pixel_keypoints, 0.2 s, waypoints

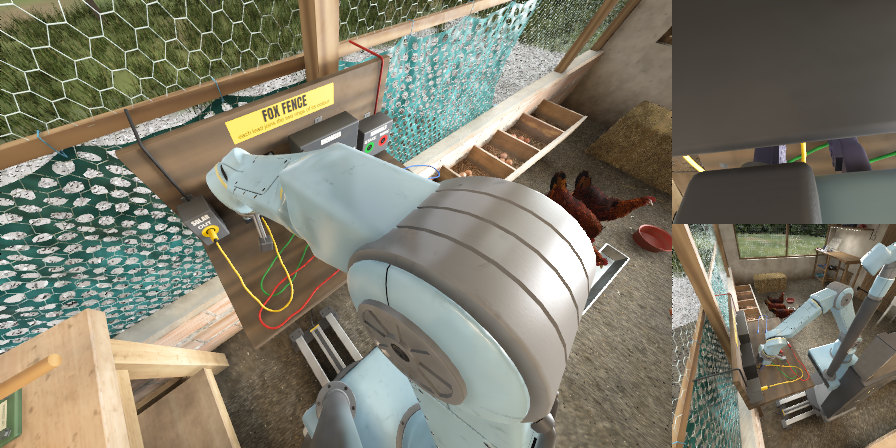R -195 -26 536, -25 21 94, 79 -51 33, 25. Camera 507, 0 -54 -84

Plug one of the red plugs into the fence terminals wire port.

R411455466409487474427473474
